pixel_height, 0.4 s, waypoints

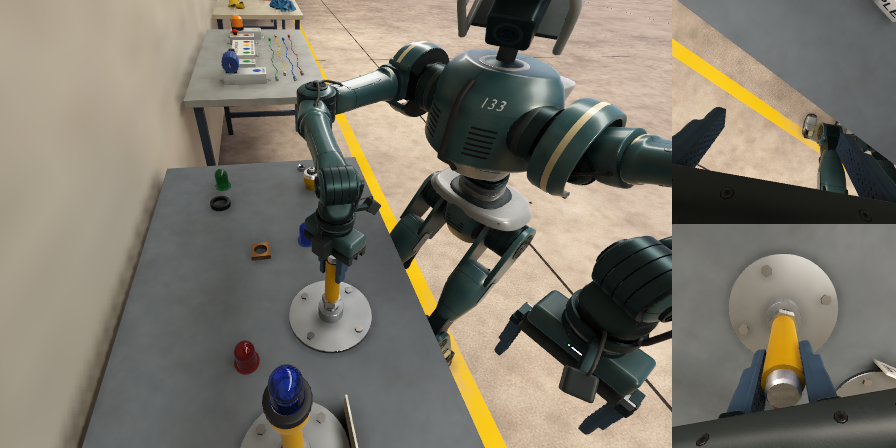R 16 531 457, 0 100 -1, 75 0 -66, 30. L 290 440 202, 0 100 0, -57 0 82, 110. Base. Camera 684, 3 66 75, 100 -4 0

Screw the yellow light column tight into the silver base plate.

R332269153501611500490 L543379244500500500500 B500500500
